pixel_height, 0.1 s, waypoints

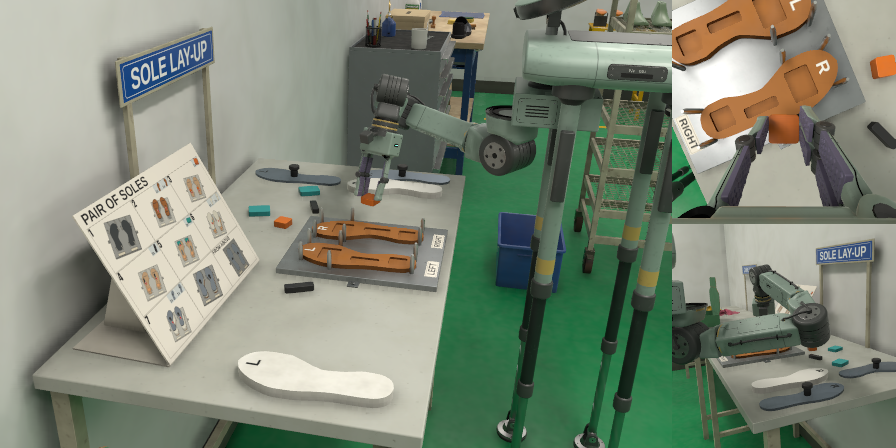R 92 605 1576, -20 94 -26, -81 0 59, 37. Base. Camera 712, 1 40 92, 100 -1 0

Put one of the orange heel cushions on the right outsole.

R402204094493458507489 B501500500
